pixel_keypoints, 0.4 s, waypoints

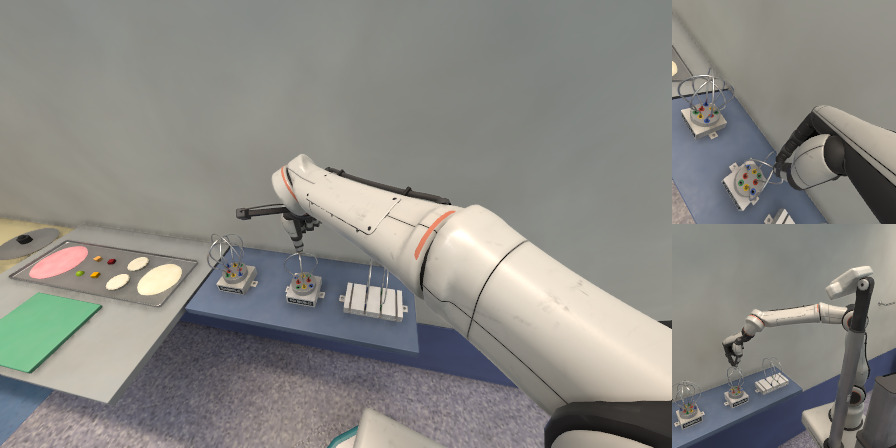R -106 56 651, 0 78 62, -21 -61 76, 0, tips 21 57 176, 24 75 178, 9 62 95, -14 59 85, -31 58 77. Base. Camera 691, 0 -78 -63

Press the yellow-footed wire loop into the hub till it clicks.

R457481510462535510463528510t501503499i500498499m500500501r500500501l501500500 B500500500
